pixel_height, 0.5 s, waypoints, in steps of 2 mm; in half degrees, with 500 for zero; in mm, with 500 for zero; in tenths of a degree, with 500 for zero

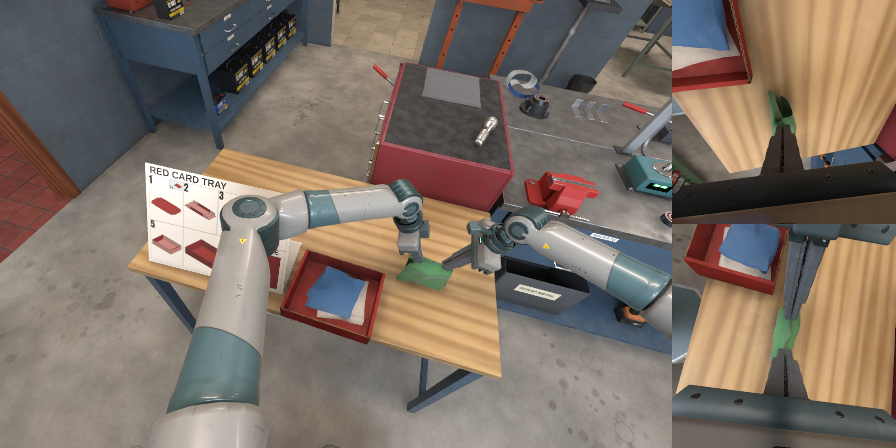R 378 733 461, -29 94 17, 23 -10 97, 3. L 296 734 482, 40 92 0, 22 -10 97, 2. Base. Camera 1650, 6 78 62, 100 -8 0

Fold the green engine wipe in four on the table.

R447268455502500500497 L417261455502501500498 B500500500
